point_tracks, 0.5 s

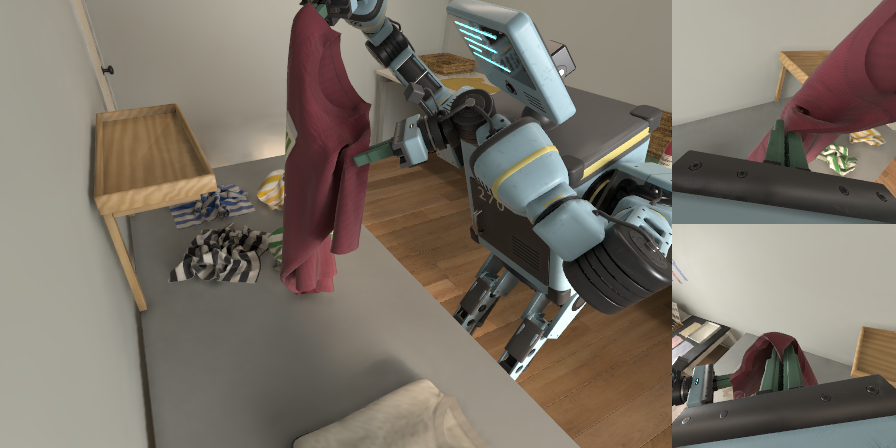R -60 -383 776, -44 78 -45, -88 -27 39, 3. L 48 -124 750, -88 26 39, 19 -56 81, 2. Base. Camera 1611, 0 -83 -56
0: (331.5, -6.9, 0.829)
1: (309.2, 25.8, 0.771)
2: (299.2, 24.9, 0.780)
10: (422.7, 134.6, 0.704)
11: (361.6, 154.5, 0.759)
12: (359.9, 159.5, 0.741)
base: (0.000, 0.000, 0.000)

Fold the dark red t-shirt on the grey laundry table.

0: (328.0, -8.4, 0.845)
1: (317.5, 32.5, 0.797)
2: (307.7, 31.6, 0.801)
10: (445.0, 111.9, 0.624)
11: (382.4, 140.0, 0.700)
12: (378.8, 144.0, 0.685)
